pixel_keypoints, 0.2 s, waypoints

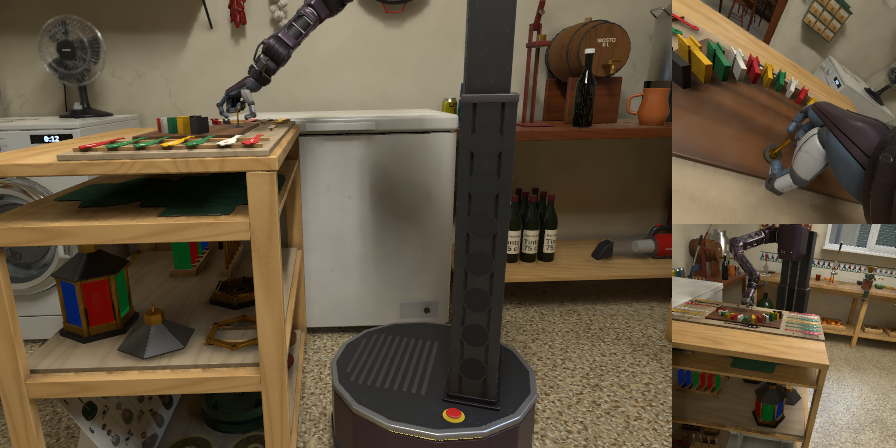R -261 -272 1276, -7 99 13, -97 -10 20, 28, tips 13 11 91, 13 68 91, 6 37 60, -9 34 53, -18 34 48. Base. Camera 944, -2 -96 -27

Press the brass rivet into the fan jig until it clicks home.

R402274500410344499391343501t500500499i500500500m500500502r500500503l500500502 B500500500
